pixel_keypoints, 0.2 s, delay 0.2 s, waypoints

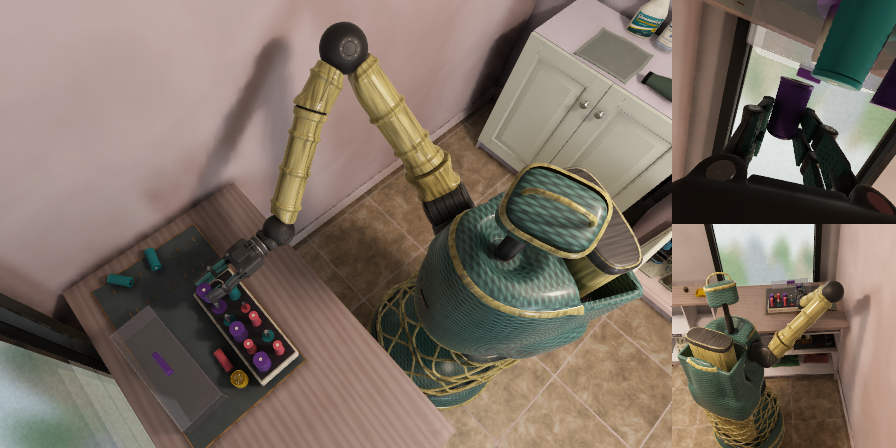R -320 162 1075, -73 63 -28, 69 67 -28, 37. Base. Camera 1212, 3 -47 -88

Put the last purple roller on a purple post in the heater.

R414556511371589507382610507 B500500500
